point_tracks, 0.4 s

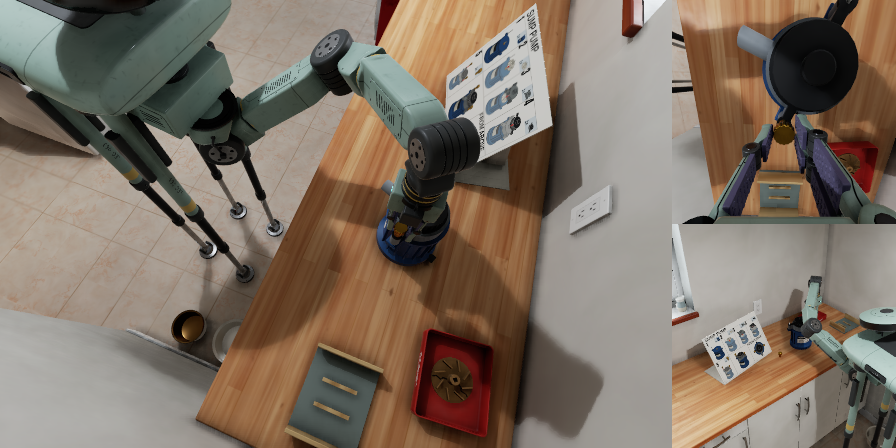R 131 3 637, -2 41 91, 94 31 -11, 28. Base. Camera 798, 2 -41 -91
0: (416.3, 195.3, 0.528)
1: (389.4, 220.9, 0.640)
2: (412.6, 228.4, 0.635)
base: (0.000, 0.000, 0.000)

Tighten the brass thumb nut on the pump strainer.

0: (416.5, 195.2, 0.528)
1: (391.0, 221.3, 0.640)
2: (411.2, 227.8, 0.635)
